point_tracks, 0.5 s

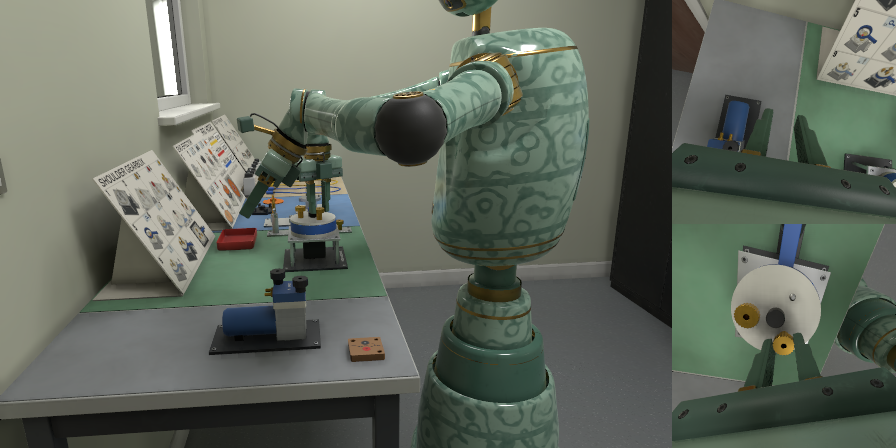R -41 -40 1238, 3 96 28, 88 -16 45, 24. L -162 -30 949, -55 81 22, -2 -28 96, 28. Base. Camera 1268, -3 -96 -28
0: (316.2, 157.0, 1.204)
1: (309.8, 207.7, 1.228)
2: (326.1, 205.1, 1.248)
10: (281.5, 152.7, 0.922)
11: (249.4, 203.7, 0.972)
12: (245.8, 210.2, 0.926)
base: (0.000, 0.000, 0.000)

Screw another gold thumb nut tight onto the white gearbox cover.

0: (316.3, 157.2, 1.205)
1: (314.6, 206.1, 1.244)
2: (321.8, 206.9, 1.234)
10: (281.5, 152.6, 0.923)
11: (249.4, 203.6, 0.973)
12: (245.8, 210.1, 0.927)
